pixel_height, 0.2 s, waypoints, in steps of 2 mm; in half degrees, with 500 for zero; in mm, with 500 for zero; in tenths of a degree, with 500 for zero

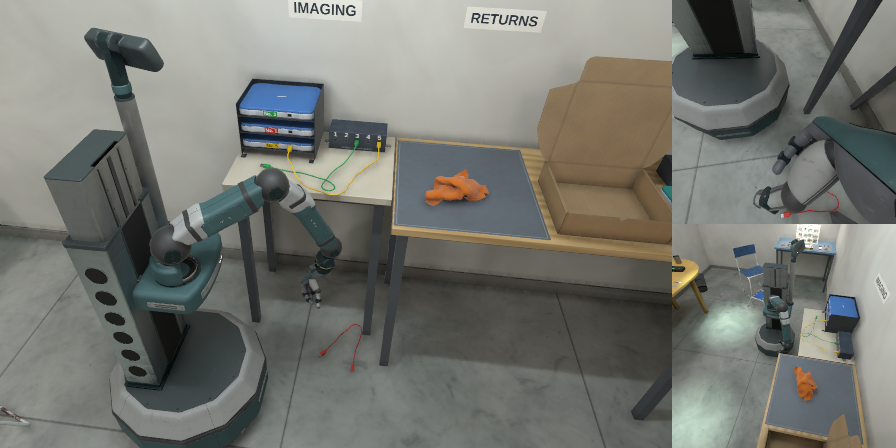R -60 1307 1125, 9 80 -59, -66 49 57, 19, tips 20 6 124, 20 41 116, 6 40 64. Base. Camera 1740, 1 64 77, 100 -2 0

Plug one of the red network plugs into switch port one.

R311306207500500500499t500499501i500499500m500501500 B500500500
